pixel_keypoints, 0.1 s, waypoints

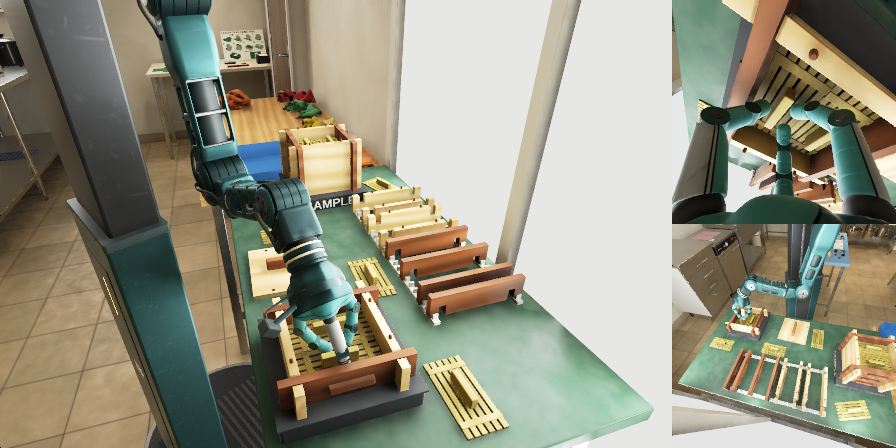R 3 192 632, 26 85 46, -28 -39 87, 26, tips 0 -27 152, 16 9 150, -15 9 150. Base. Camera 562, -2 -86 -50

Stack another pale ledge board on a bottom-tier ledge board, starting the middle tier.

R480582489504685493497660487t500500500i499500502m500500502 B500500500
